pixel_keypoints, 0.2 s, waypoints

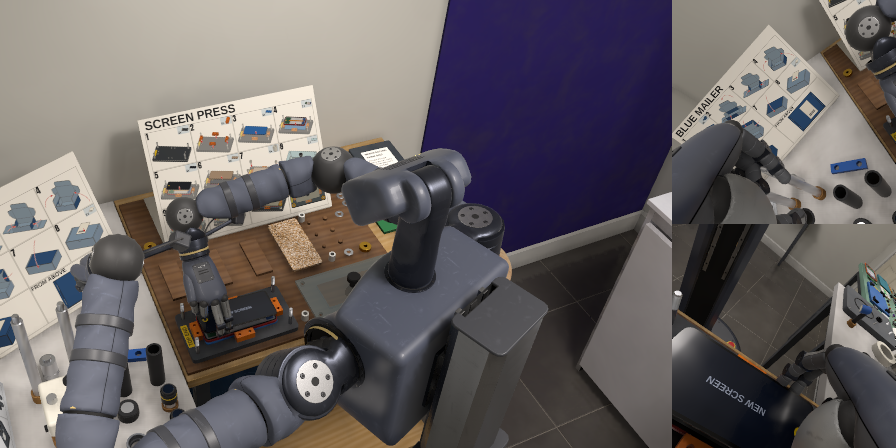R -244 189 1601, -2 76 65, 44 60 -67, 69, tips 15 3 124, 24 87 125, 6 87 125, -10 43 55, -22 42 51. L -358 124 1278, -7 73 68, 54 60 -59, 14, tips 15 -27 124, 15 -67 125, 6 -43 74, -10 -40 66, -21 -39 60. Base. Camera 1311, 7 -73 -68

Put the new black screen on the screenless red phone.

R377575503376620499387656505t501514500i499492500m500493499r500499500l500500500 L272534500t500500500i500500500m500500500l501500500 B500500500
